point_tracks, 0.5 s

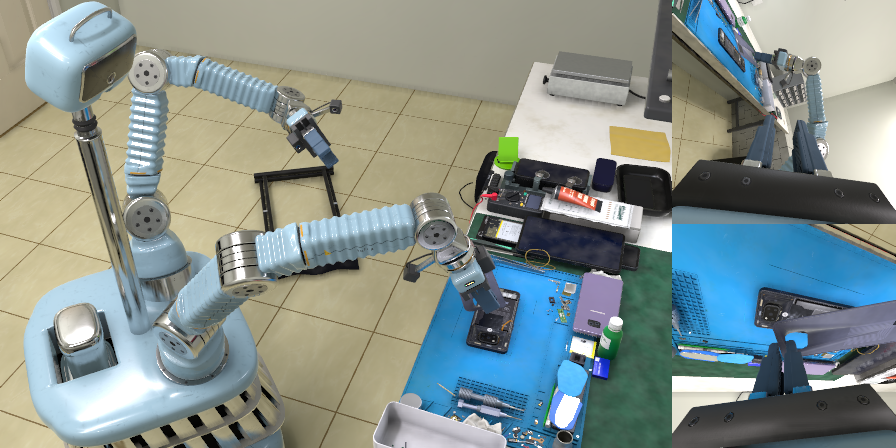R 273 139 1337, 52 64 56, -10 -60 79, 9. L -19 -143 1564, 42 58 -70, -44 -55 -71, 26. Camera 1040, -3 -78 -63
0: (458.7, 259.2, 1.270)
1: (489.7, 306.0, 1.326)
2: (485.5, 295.0, 1.349)
10: (303.3, 126.7, 1.648)
11: (320.9, 147.8, 1.547)
12: (330.6, 161.2, 1.580)

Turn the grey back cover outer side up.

0: (429.8, 216.7, 1.301)
1: (456.2, 255.2, 1.379)
2: (447.2, 247.5, 1.397)
10: (324.2, 164.0, 1.614)
11: (359.3, 180.1, 1.525)
12: (360.5, 197.5, 1.554)
